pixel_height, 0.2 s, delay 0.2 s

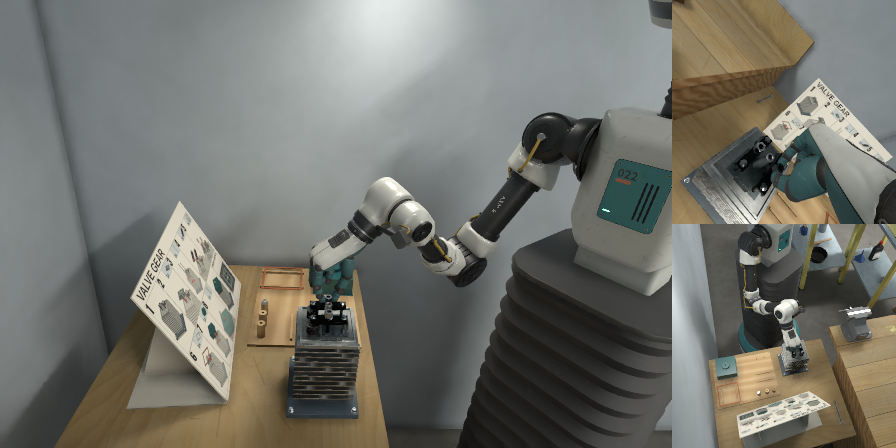R 22 482 678, -3 100 2, -95 -3 -32, 2, tips 18 34 124, 16 58 125, 7 45 69, -10 42 62, -22 41 56. Base. Camera 698, 3 43 90, 100 -8 0

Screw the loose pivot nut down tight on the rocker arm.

R327295216500500500506t497496500i503505500m500500499l500500499 B500500500
